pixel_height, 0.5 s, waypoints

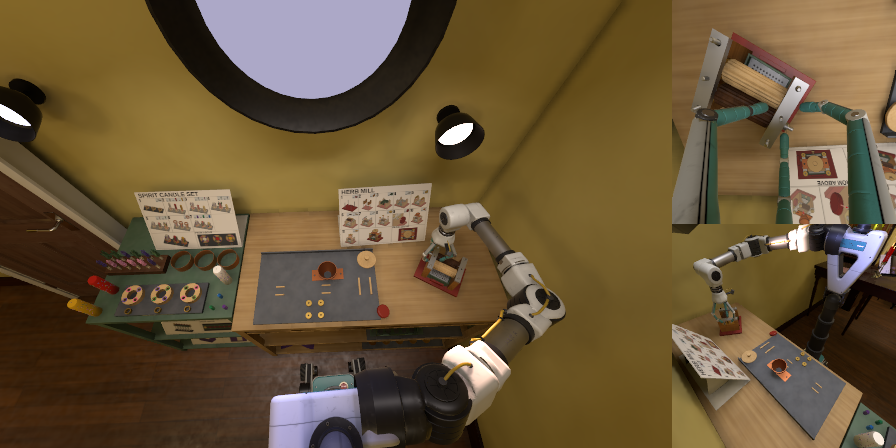R 418 1065 520, 5 100 -3, -85 6 52, 55, tips 0 -34 199, 30 17 199, -29 17 199. Base. Camera 1183, 0 84 54, 100 1 0

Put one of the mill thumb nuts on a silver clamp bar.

R431253148500500500501t500500500i500501500m500500500 B500501500
